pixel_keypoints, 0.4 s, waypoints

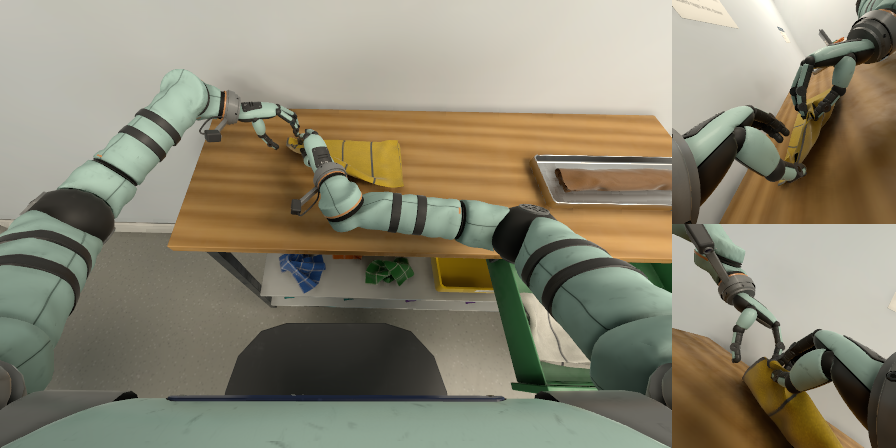R -73 -169 585, -39 -28 88, -8 -94 -34, 0, tips 14 36 102, 17 49 105, 4 48 105. L -119 -200 611, 42 48 77, -84 52 14, 44, tips 13 -11 105, 18 -68 105, 3 -67 105. Base. Head 0 55. Camera 1355, 0 -47 -88

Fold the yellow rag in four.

R485389500467391498466381502t500510496i499490496m500497499 L418334518443403523465373525t500500500i500500500m500500500 B500500500 E500500
